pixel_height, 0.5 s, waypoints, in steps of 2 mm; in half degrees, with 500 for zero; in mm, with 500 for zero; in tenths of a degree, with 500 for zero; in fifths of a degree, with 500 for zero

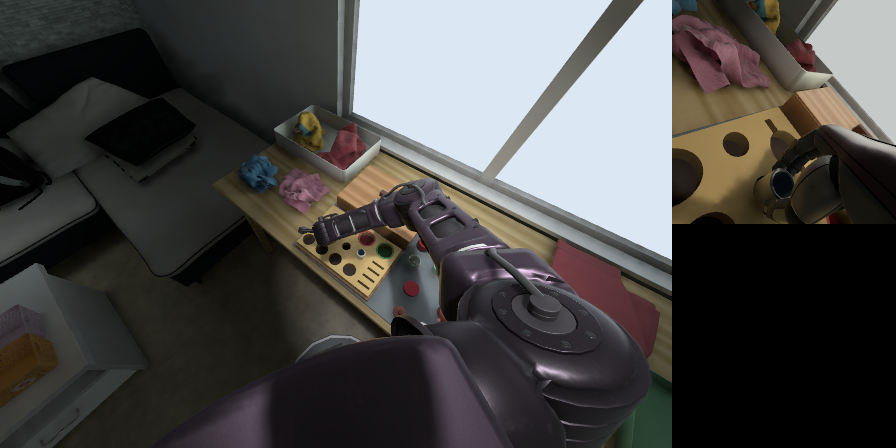R -11 700 406, -2 100 1, 34 -1 94, 22, tips 11 21 104, 20 55 105, 5 56 105, -9 36 47, -19 35 43. Base. Head -21 57. Camera 1510, 0 84 54, 100 0 0

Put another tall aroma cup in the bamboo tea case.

R332233405500500500486t503515496i499491498m500494498r500500500l500500500 E501500
